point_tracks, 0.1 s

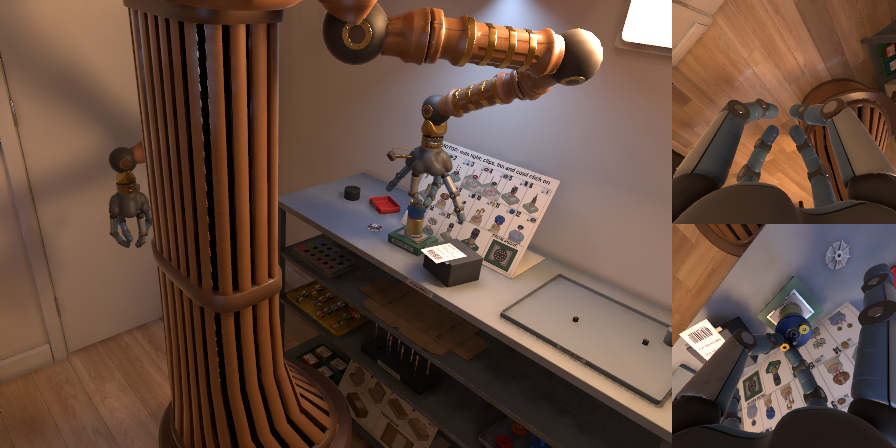R 257 -59 1560, -6 89 45, 71 -28 64, 9, tips 0 -14 178, 131 0 170, 0 15 178, -132 0 168. L -675 53 1766, -6 89 45, 63 -32 71, 30, tips 0 25 179, 24 0 179, 0 -25 179, -25 0 179. Base. Camera 1589, 5 -89 -45
0: (427.7, 164.7, 1.505)
1: (419.1, 204.2, 1.551)
2: (425.1, 201.6, 1.569)
3: (0.000, -0.014, 0.178)
4: (0.131, 0.000, 0.170)
5: (0.000, 0.015, 0.178)
6: (-0.132, 0.000, 0.168)
10: (128.5, 206.5, 1.711)
11: (139.6, 236.4, 1.784)
12: (126.0, 241.5, 1.748)
13: (0.000, 0.025, 0.179)
14: (0.024, 0.000, 0.179)
15: (0.000, -0.025, 0.179)
16: (-0.025, 0.000, 0.179)
base: (0.000, 0.000, 0.000)

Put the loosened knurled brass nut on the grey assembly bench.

0: (427.7, 164.7, 1.505)
1: (420.1, 203.7, 1.554)
2: (424.2, 202.0, 1.566)
3: (0.000, -0.006, 0.174)
4: (0.126, 0.000, 0.173)
5: (0.000, 0.004, 0.172)
6: (-0.124, 0.000, 0.173)
10: (128.5, 206.5, 1.711)
11: (139.6, 236.4, 1.784)
12: (126.0, 241.6, 1.748)
14: (0.025, 0.000, 0.179)
15: (0.000, -0.024, 0.179)
16: (-0.024, 0.000, 0.179)
